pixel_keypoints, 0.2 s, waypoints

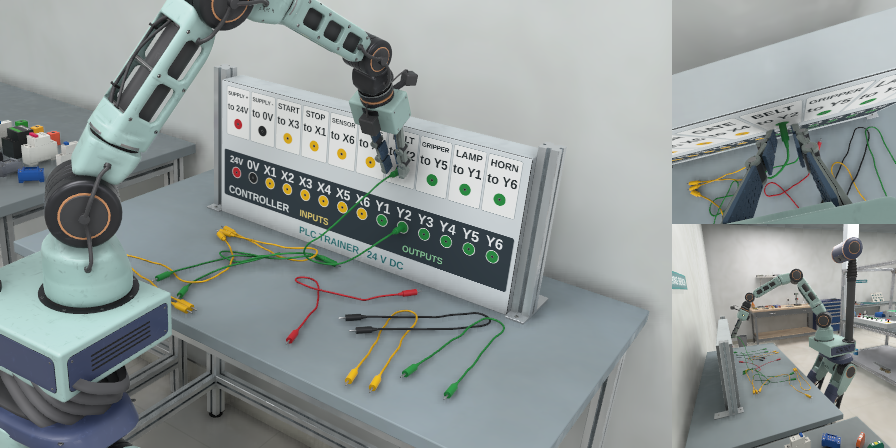R 116 -118 1600, 22 64 74, 82 29 -50, 27. Base. Camera 796, 6 -91 -41

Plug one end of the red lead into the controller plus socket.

R539328489541391489561400489 B500500500
